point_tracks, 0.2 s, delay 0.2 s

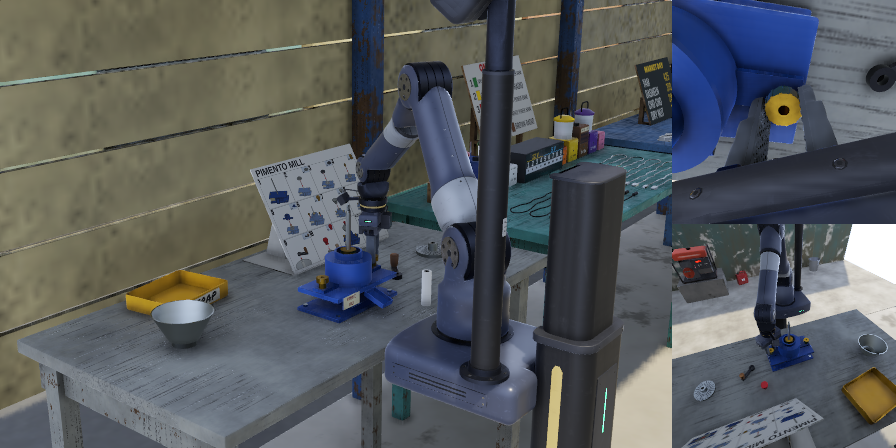R 91 79 2206, 1 95 30, 25 -29 92, 27. Base. Camera 817, -1 -96 -29
0: (372.0, 208.6, 2.170)
1: (369.7, 258.2, 2.185)
2: (373.6, 252.1, 2.228)
base: (0.000, 0.000, 0.000)

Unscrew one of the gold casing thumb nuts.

0: (371.5, 208.3, 2.171)
1: (373.7, 256.0, 2.198)
2: (368.8, 253.9, 2.213)
